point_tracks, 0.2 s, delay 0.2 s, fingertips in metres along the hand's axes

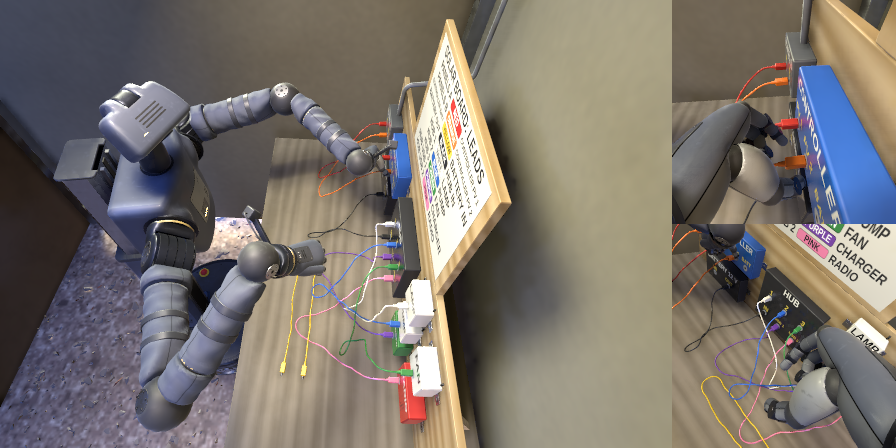R -77 87 849, -15 34 93, 91 -32 27, 24, tips 15 20 125, 15 74 125, 7 43 74, -10 40 66, -21 39 60. L 162 -190 1209, 54 38 75, 18 82 -54, 26, tips 16 -18 125, 15 -74 125, 6 -44 74, -10 -41 65, -21 -39 58. Base. Camera 1116, 5 -56 -83
0: (306.4, 245.2, 0.737)
1: (293.8, 262.9, 0.843)
2: (311.0, 256.5, 0.855)
3 thumb: (0.015, 0.020, 0.125)
4 index: (0.015, 0.074, 0.125)
5 middle: (0.007, 0.043, 0.074)
6 ring: (-0.010, 0.040, 0.066)
7 little: (-0.021, 0.039, 0.060)
10: (366.6, 147.2, 1.118)
11: (385.2, 171.5, 1.196)
12: (381.6, 161.5, 1.221)
13 thumb: (0.016, -0.018, 0.125)
14 index: (0.015, -0.074, 0.125)
15 middle: (0.006, -0.044, 0.074)
16 ring: (-0.010, -0.041, 0.065)
17 little: (-0.021, -0.039, 0.058)
base: (0.000, 0.000, 0.000)

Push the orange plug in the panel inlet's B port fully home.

0: (305.9, 244.9, 0.737)
1: (293.4, 262.7, 0.843)
2: (310.6, 256.3, 0.854)
4 index: (0.015, 0.073, 0.125)
5 middle: (0.007, 0.043, 0.075)
10: (340.2, 127.8, 1.063)
11: (358.5, 156.0, 1.145)
12: (355.5, 146.3, 1.169)
13 thumb: (0.015, -0.020, 0.125)
16 ring: (-0.010, -0.040, 0.066)
